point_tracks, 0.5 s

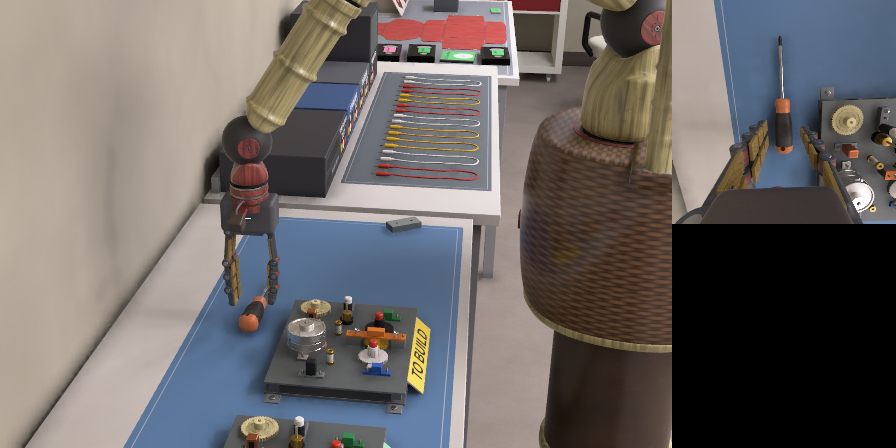R -145 117 1680, 0 91 40, 99 6 -13, 52. Base. Camera 847, 0 -91 -41
0: (249.6, 227.4, 1.631)
1: (231.9, 288.7, 1.685)
2: (272.3, 291.4, 1.675)
base: (0.000, 0.000, 0.000)

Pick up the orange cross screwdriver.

0: (250.8, 244.9, 1.644)
1: (233.2, 305.2, 1.697)
2: (273.3, 308.0, 1.688)
